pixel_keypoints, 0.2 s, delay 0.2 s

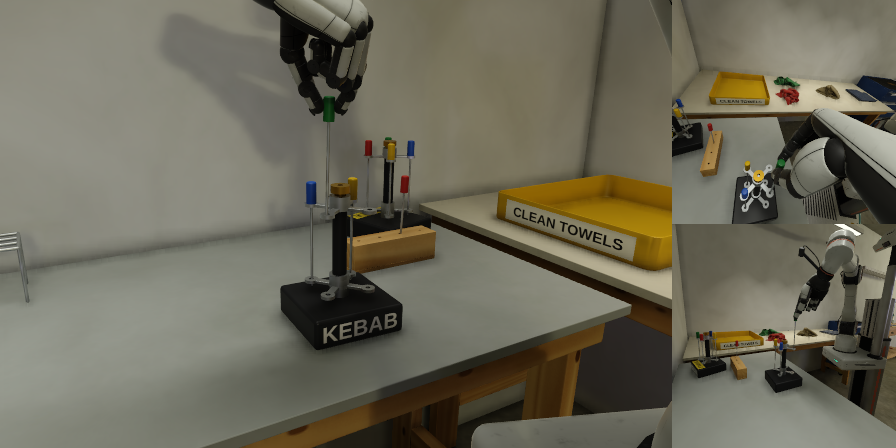R -10 -167 752, 2 77 63, 100 1 -4, 1, tips 22 51 176, 22 83 178, 10 64 89, -15 61 80, -31 59 72. Camera 417, 1 -96 -30

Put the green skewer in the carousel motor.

R489203507486334506497334507t501509498i501491497m500499500r500500500l501499500
